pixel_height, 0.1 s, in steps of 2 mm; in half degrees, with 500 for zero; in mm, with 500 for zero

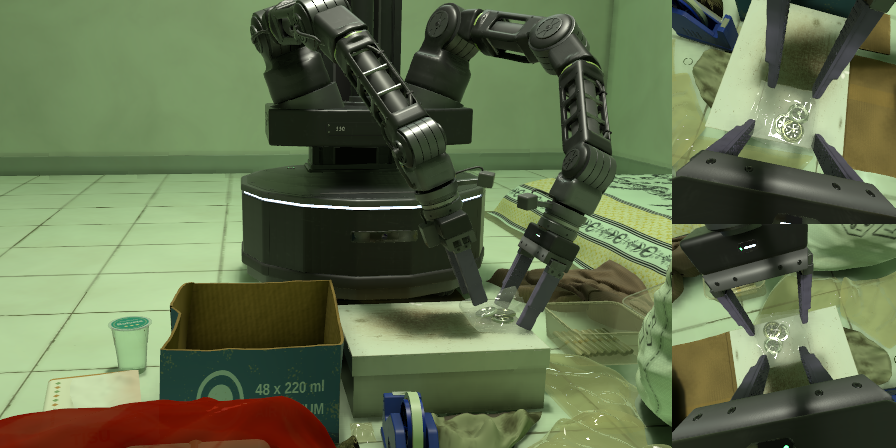R 227 358 1138, 37 93 4, 11 0 -99, 52. L 301 394 1149, -42 91 -5, -12 0 99, 97. Camera 511, 0 21 98, 100 -1 0

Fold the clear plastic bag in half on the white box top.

R466292075500500506500 L513310058500500500499
